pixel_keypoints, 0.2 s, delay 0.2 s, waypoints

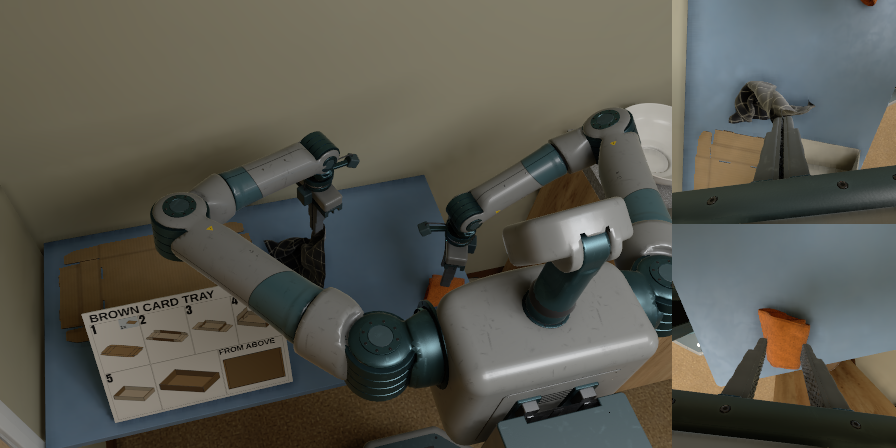R 277 123 1681, -4 57 82, 13 -81 57, 46. L -46 2 1589, -4 58 82, 57 68 -45, 1. Base. Camera 1550, 4 -57 -82

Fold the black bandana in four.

R617532500 L485446490486496491483490489 B500500500
